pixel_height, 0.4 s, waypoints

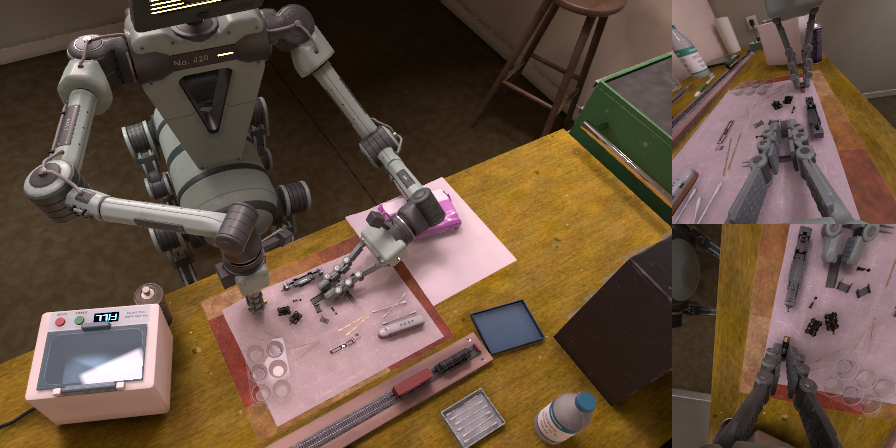R -89 891 460, 5 100 2, 49 0 -87, 8. L 53 897 499, -75 38 -54, -59 0 81, 11. Camera 916, 6 81 59, 100 -7 0

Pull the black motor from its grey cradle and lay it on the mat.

R253301024500500500492 L330287020500500499498
